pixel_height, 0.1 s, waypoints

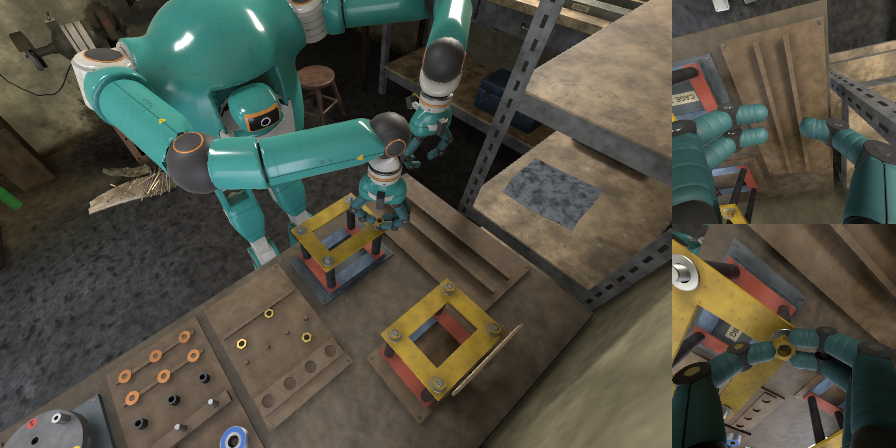R 68 570 427, 0 100 0, 98 0 -21, 11, tips 0 -16 129, 12 12 131, -12 13 131. L 177 528 572, 0 100 -1, 92 0 39, 27, tips 0 23 129, 12 -22 130, -12 -22 130. Base. Camera 705, -4 80 60, 100 5 0

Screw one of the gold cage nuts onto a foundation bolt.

R379222134500606500489t500505497i500496498m500495498 L421160176500501500501t500500501i500500501m500500500 B500500500
